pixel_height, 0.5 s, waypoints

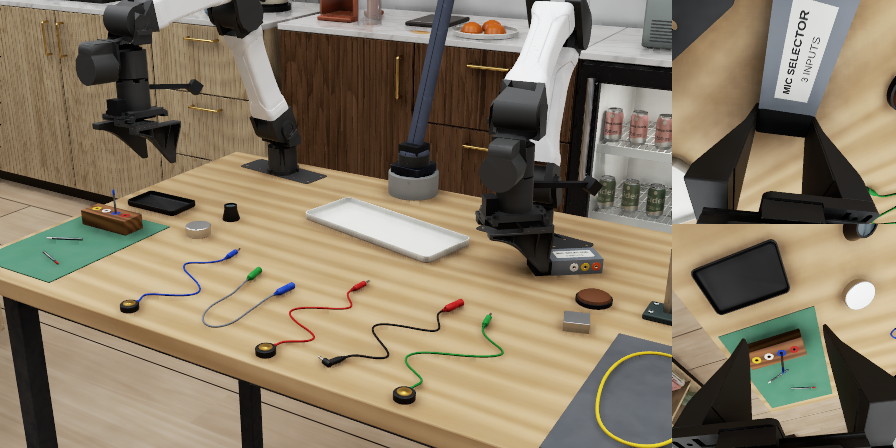R -331 476 1569, 2 100 -9, 78 -7 -62, 75. L 321 578 1307, 3 100 -4, 9 -5 -99, 48. Camera 597, 0 37 93, 100 1 0

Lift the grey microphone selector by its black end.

R157153121 L536236059500499500490
